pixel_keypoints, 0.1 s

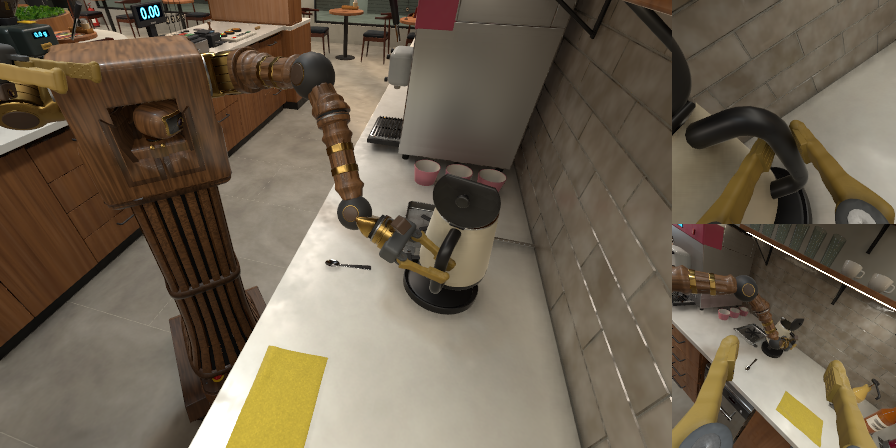R -379 -215 484, 96 5 26, 21 49 -85, 100. L 210 89 648, 82 54 -19, -56 67 -49, 15. Camera 659, 1 -77 -64

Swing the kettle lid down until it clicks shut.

R142261492258278494223294504 L545515494594573499598562487
